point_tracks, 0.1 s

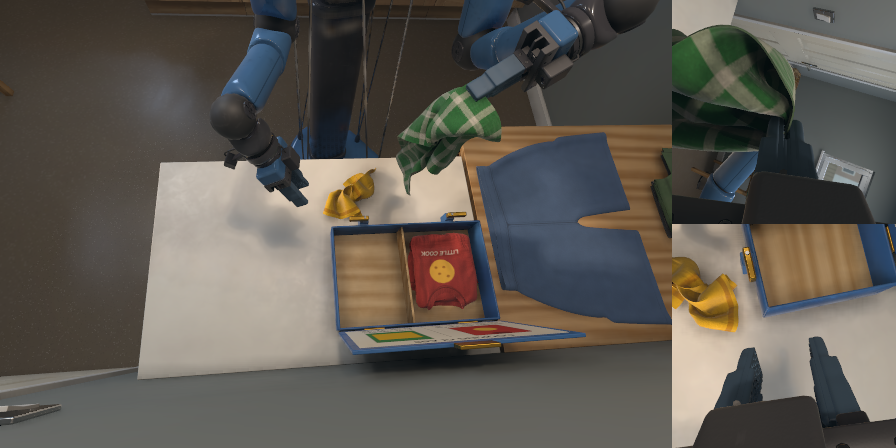R -78 -70 745, 43 50 75, 2 83 -56, 40. L 209 -195 501, -85 50 13, -24 -15 -96, 3. Base. Camera 947, 7 -31 -95
0: (267.7, 155.4, 0.655)
1: (300.1, 180.6, 0.762)
2: (298.9, 201.8, 0.728)
10: (553.2, 43.6, 0.485)
11: (477.9, 86.3, 0.490)
12: (475.4, 94.3, 0.512)
base: (0.000, 0.000, 0.000)

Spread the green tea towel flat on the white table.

0: (264.8, 156.6, 0.654)
1: (298.2, 181.7, 0.760)
2: (296.8, 203.0, 0.726)
10: (557.7, 36.4, 0.469)
11: (480.1, 79.8, 0.472)
12: (477.4, 87.8, 0.492)
